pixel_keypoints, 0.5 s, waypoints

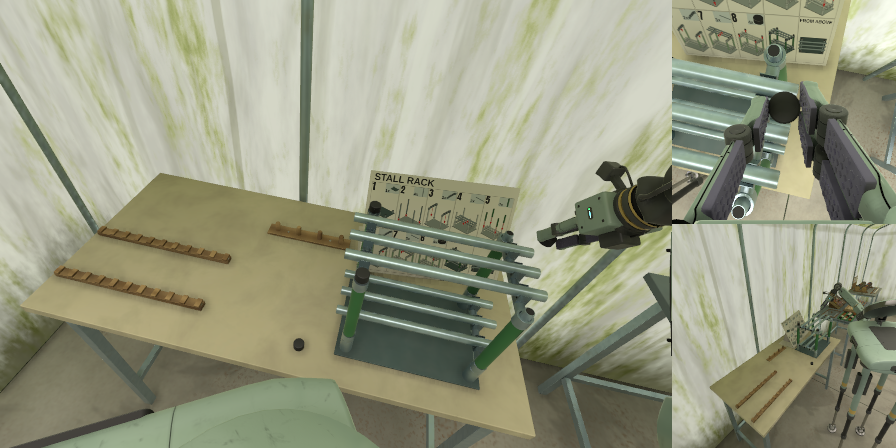R 406 21 601, -11 27 96, 99 9 9, 25. Base. Camera 781, 9 -71 -70

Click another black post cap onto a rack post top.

R751452574693487560703488557 B500500500
